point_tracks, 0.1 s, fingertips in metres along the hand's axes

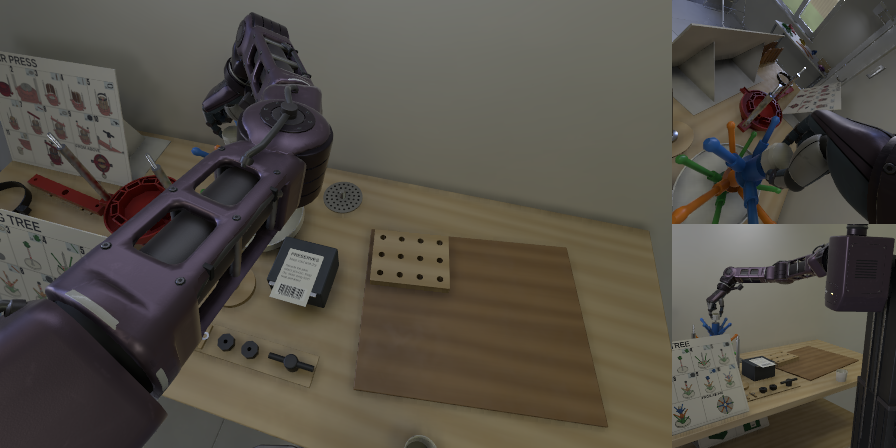R -194 -167 688, 5 56 82, -98 -14 16, 20, tips 12 16 104, 12 60 105, 5 38 53, -8 35 47, -18 35 43. Base. Camera 747, -5 -56 -83
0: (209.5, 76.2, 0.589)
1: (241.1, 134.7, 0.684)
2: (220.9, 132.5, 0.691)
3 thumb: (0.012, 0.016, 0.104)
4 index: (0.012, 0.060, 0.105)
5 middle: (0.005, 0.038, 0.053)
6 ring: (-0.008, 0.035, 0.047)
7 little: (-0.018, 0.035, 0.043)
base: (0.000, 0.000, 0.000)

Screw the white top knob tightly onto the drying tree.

0: (210.2, 79.4, 0.594)
1: (237.7, 136.7, 0.690)
2: (225.2, 135.3, 0.694)
3 thumb: (0.014, 0.034, 0.100)
4 index: (0.015, 0.042, 0.100)
5 middle: (0.005, 0.037, 0.053)
6 ring: (-0.008, 0.035, 0.048)
